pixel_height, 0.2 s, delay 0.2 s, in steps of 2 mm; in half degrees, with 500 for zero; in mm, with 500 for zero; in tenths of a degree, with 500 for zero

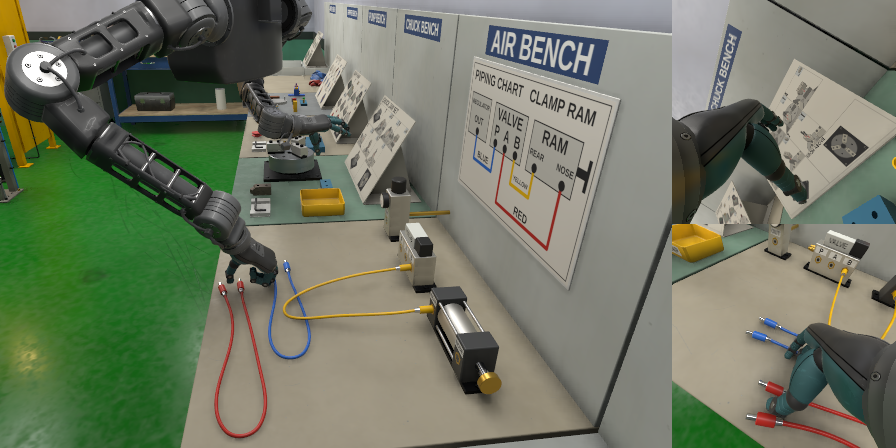R -187 572 884, -32 92 24, 93 25 27, 47, tips 15 4 123, 15 88 124, 6 43 74, -10 40 66. L -8 423 1473, 47 71 52, -82 57 -4, 96, tips 15 12 123, 21 -106 124, 4 -106 125, -13 -107 122. Base. Camera 1445, 0 44 90, 100 -1 0

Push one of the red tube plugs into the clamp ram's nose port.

R248283433505500480501i499502500m500500500r500500499 L331142511 B500500500
